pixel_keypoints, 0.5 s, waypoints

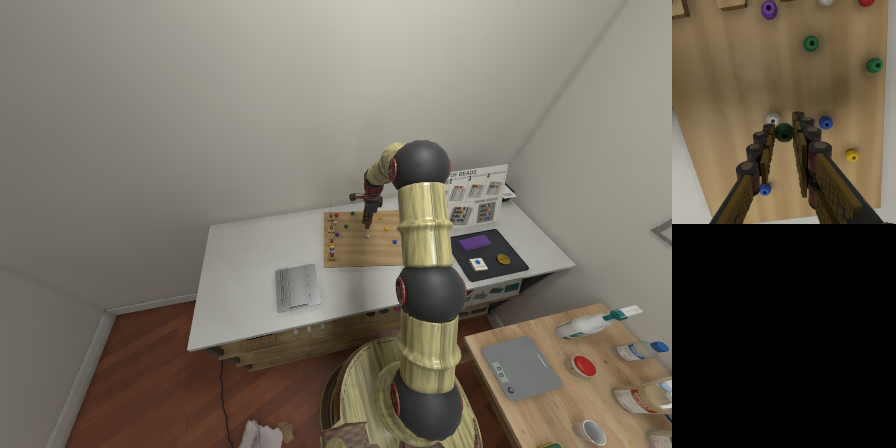R 149 -4 1063, 0 62 78, 6 -78 62, 20. Base. Head -11 51. Camera 1746, 0 -63 -78

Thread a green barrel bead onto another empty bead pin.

R511465420510497431510490424 B500500500
